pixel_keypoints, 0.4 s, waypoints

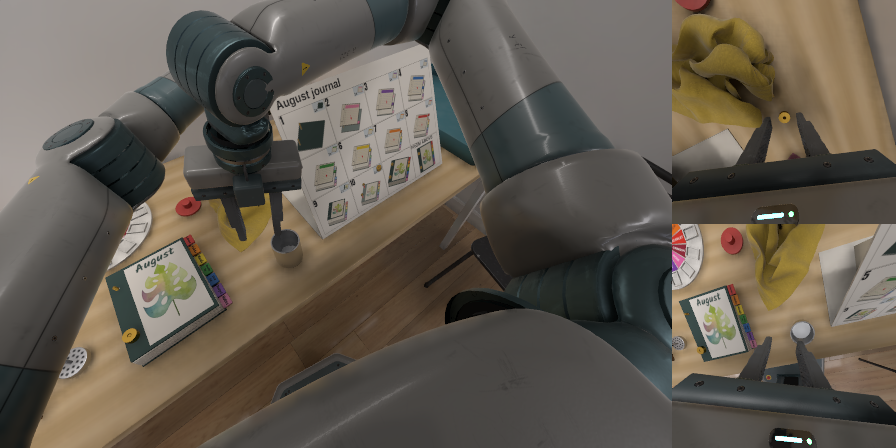R -130 9 439, -13 54 83, 96 -14 25, 46. L -191 -193 721, 0 59 81, -32 -77 55, 46. Base. Head -27 54. Camera 503, 0 -58 -81

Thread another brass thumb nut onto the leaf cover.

R413435500 L422345519
